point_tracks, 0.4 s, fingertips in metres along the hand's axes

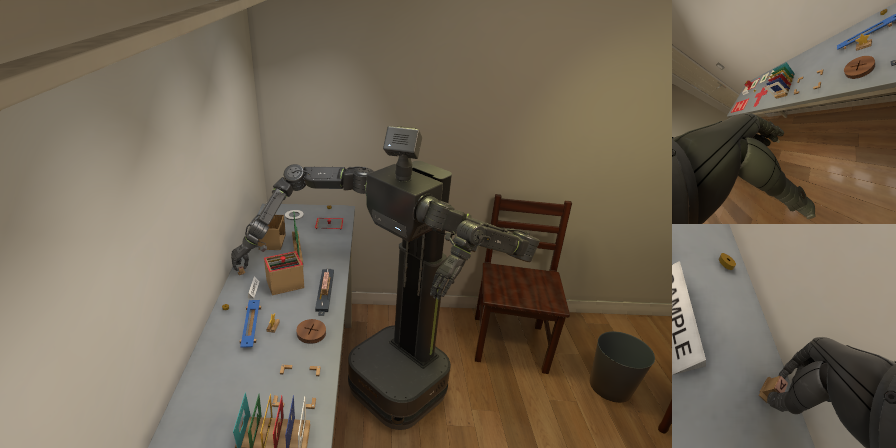R -419 193 2037, -4 80 61, -89 24 -38, 11, tips 13 23 105, 12 57 106, 6 36 62, -8 34 55, -17 33 50. L 352 208 1520, 2 86 51, 77 -34 55, 81, tips 13 10 103, 18 -89 104, 3 -90 105, -11 -90 102, -24 -88 86. Base. Camera 2079, -2 -86 -50
0: (237.6, 246.0, 1.965)
1: (243.3, 265.8, 2.043)
2: (236.4, 267.8, 2.031)
3 thumb: (0.013, 0.023, 0.105)
4 index: (0.012, 0.057, 0.106)
5 middle: (0.006, 0.036, 0.062)
6 ring: (-0.008, 0.034, 0.055)
7 little: (-0.017, 0.033, 0.050)
10: (445.8, 256.1, 1.459)
11: (451.7, 280.1, 1.548)
12: (432.1, 292.7, 1.492)
13 thumb: (0.013, 0.010, 0.103)
14 index: (0.018, -0.089, 0.104)
15 middle: (0.003, -0.090, 0.105)
16 ring: (-0.011, -0.090, 0.102)
17 little: (-0.024, -0.088, 0.086)
base: (0.000, 0.000, 0.000)

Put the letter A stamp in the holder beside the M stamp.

0: (238.0, 247.4, 1.970)
1: (242.4, 267.5, 2.046)
2: (238.0, 268.8, 2.039)
3 thumb: (0.013, 0.026, 0.104)
4 index: (0.013, 0.052, 0.105)
5 middle: (0.005, 0.036, 0.062)
6 ring: (-0.009, 0.034, 0.055)
7 little: (-0.017, 0.034, 0.050)
10: (445.9, 255.9, 1.460)
11: (451.7, 279.9, 1.548)
12: (432.2, 292.5, 1.493)
